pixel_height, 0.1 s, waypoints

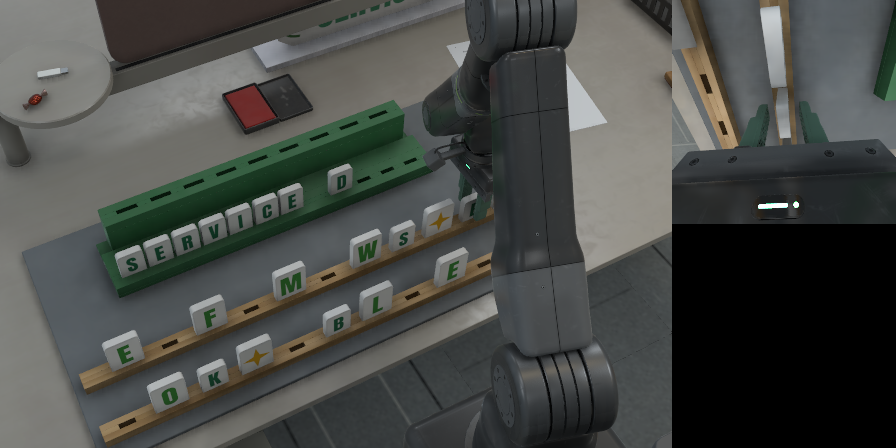R 228 1163 966, 0 100 0, -46 0 89, 36. Base. Camera 1223, 0 78 62, 100 0 0

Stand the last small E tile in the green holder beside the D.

R472202060500500500464 B500500500
